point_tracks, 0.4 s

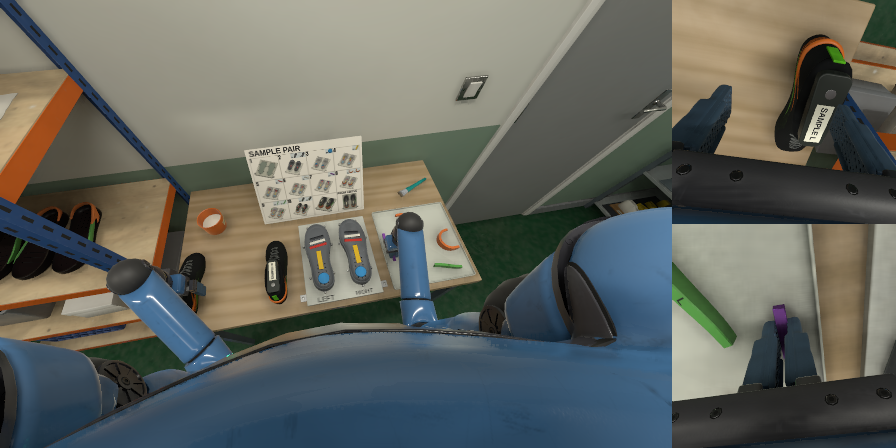R 218 111 896, 0 49 87, -99 14 -8, 10. L -450 206 700, -8 43 90, -98 13 -15, 94. Base. Head -10 60. Camera 852, 0 -50 -87
0: (400.1, 238.6, 0.791)
1: (396.3, 251.8, 0.897)
2: (388.7, 253.0, 0.894)
10: (158.9, 284.9, 0.592)
11: (161.9, 296.1, 0.692)
12: (203.3, 289.6, 0.708)
base: (0.000, 0.000, 0.000)
head: (-0.177, 1.049)

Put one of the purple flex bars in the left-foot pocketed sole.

0: (397.7, 235.6, 0.776)
1: (393.0, 249.7, 0.881)
2: (387.7, 250.3, 0.880)
head: (-0.179, 1.048)
